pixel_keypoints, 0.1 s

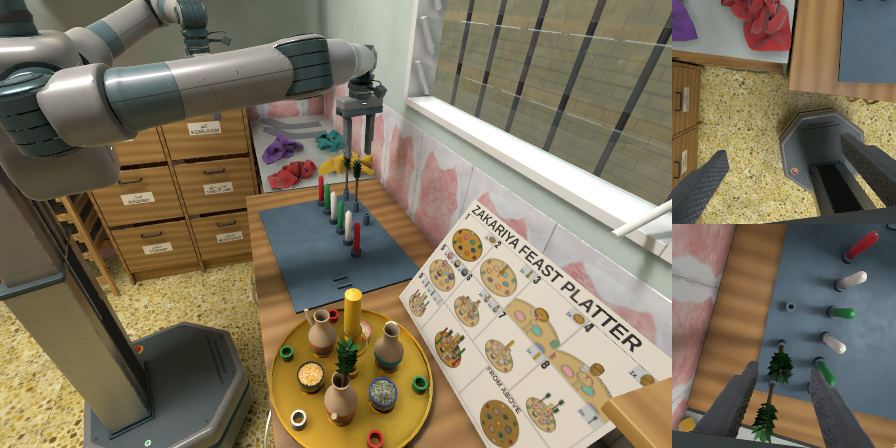R 68 -222 1024, 0 82 57, -90 25 -36, 58. L -401 -366 1065, 0 82 57, 51 49 -70, 128. Base. Camera 633, 0 -82 -57

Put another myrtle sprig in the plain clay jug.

R522332507532387507510394507 L367268500 B500500500
